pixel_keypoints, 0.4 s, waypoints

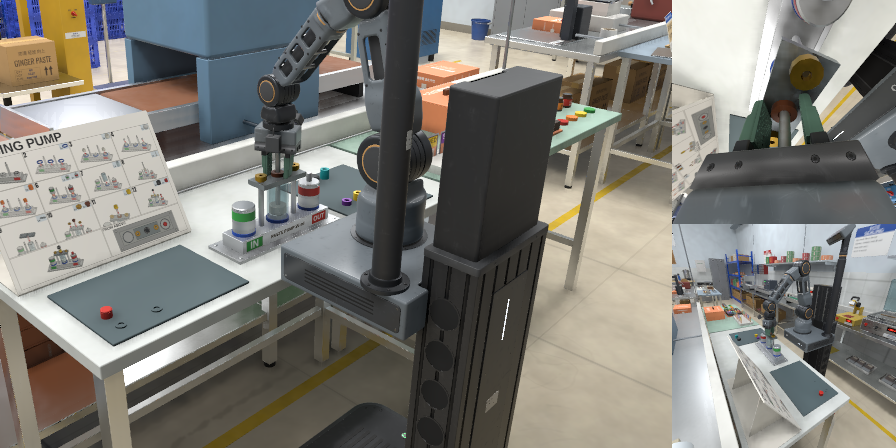R -133 -123 1599, -5 91 42, 98 13 -16, 37. Base. Camera 730, 4 -90 -43

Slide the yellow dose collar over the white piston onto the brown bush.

R446272476433349477457353477 B500500500
